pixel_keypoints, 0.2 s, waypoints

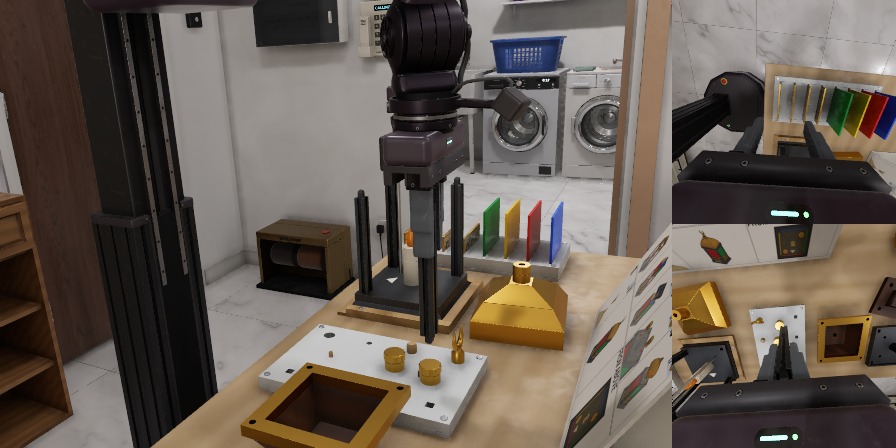R 97 19 630, 7 95 30, -47 29 -83, 16. L 157 -135 1109, 6 95 29, 88 8 -47, 57. Base. Camera 376, -6 -95 -29

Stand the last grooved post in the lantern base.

R590339570595494555588502577 L576332513587429521567427505 B500500500
